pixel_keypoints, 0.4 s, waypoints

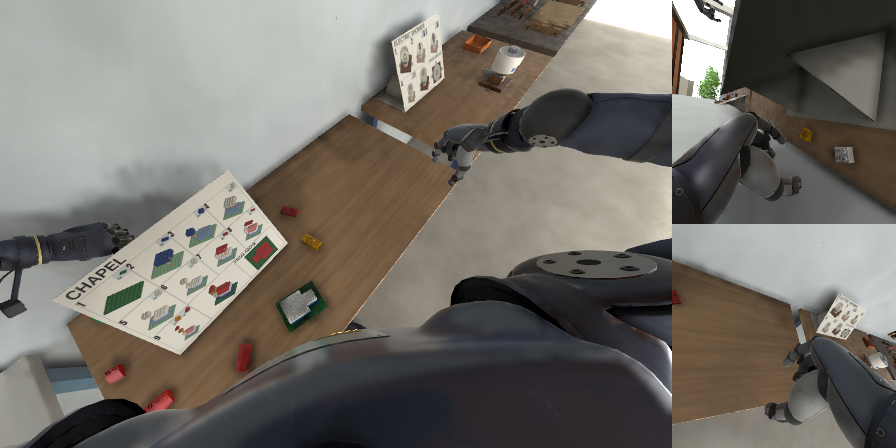R 254 -130 525, -1 50 87, -30 -83 47, 39, tips 15 10 125, 15 84 126, 6 43 74, -10 41 66, -21 39 60. L -548 56 588, -11 1 99, -97 20 -11, 34, tips 15 -13 124, 15 -81 125, 7 -43 74, -10 -40 66, -21 -39 59. Base. Head -17 60. Camera 707, 0 -50 -87

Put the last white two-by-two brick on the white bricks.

R633348500612427504601404497t500500500i500500500m500500500r500500500l500500500 L300581764324554716338553707t500500500m500500499r500500500l500500500 B500500500 E501500
